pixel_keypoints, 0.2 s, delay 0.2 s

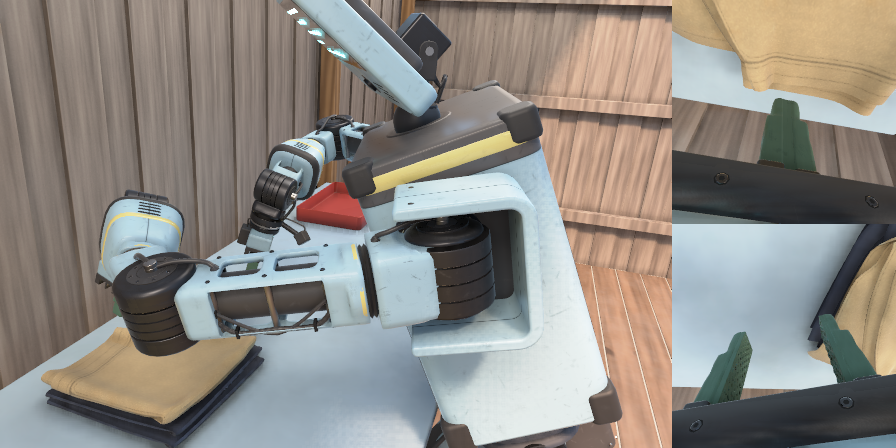R -187 116 1168, -31 89 32, 1 34 -94, 59. L -395 154 998, -35 83 43, -39 29 -87, 0. Base. Camera 636, 4 -94 -34

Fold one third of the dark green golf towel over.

R429515535410575525413598529 L295566540278643538285635538 B500500500
